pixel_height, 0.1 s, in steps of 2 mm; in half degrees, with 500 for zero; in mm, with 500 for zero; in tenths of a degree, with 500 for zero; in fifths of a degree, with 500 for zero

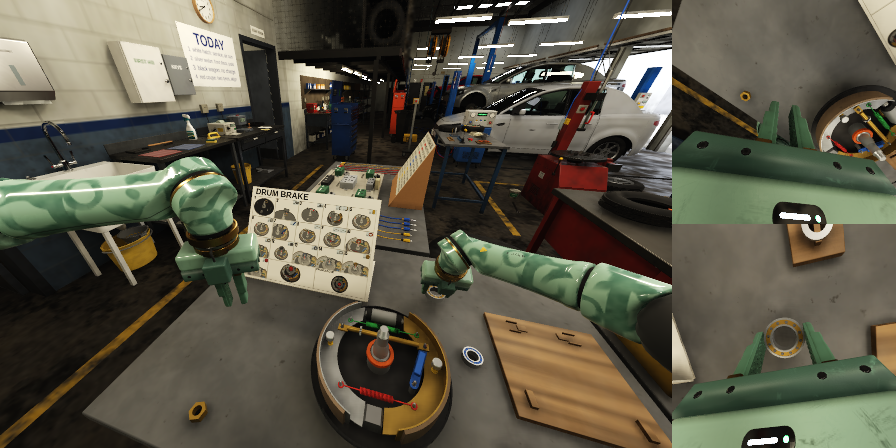R 286 492 454, 9 94 33, 97 -1 -24, 52. L -185 326 287, 0 100 1, 97 0 23, 16. Base. Head 14 31. Camera 1395, 0 51 86, 100 0 0

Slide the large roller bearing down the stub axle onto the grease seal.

R433288465500492501490 L235296535 B500500500
